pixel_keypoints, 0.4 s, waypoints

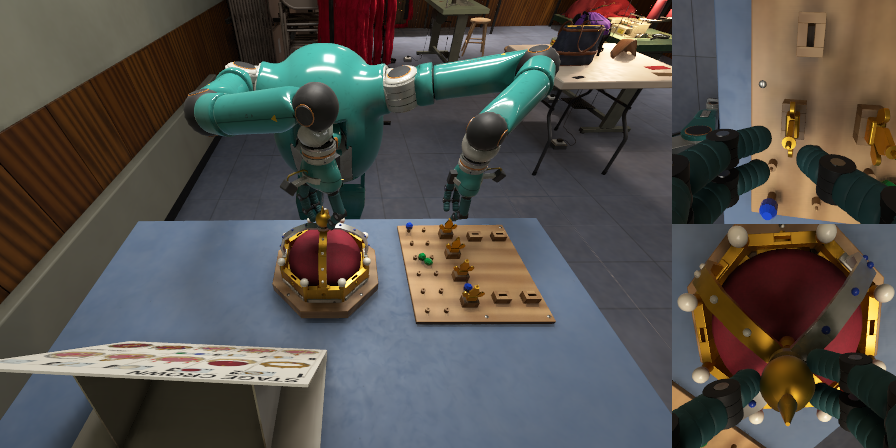R -26 -12 631, 2 72 69, -71 -48 52, 27, tips 0 -22 146, 12 22 147, -12 22 147. L 299 -32 771, 2 63 77, -1 77 -63, 15, tips 0 16 145, 12 -16 146, -12 -16 146. Base. Camera 1421, -2 -72 -70

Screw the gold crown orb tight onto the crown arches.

R483420504491496511482486496t500512496i500490497m500490497 L630427500617489497614470503t500500500i500500500m500499500
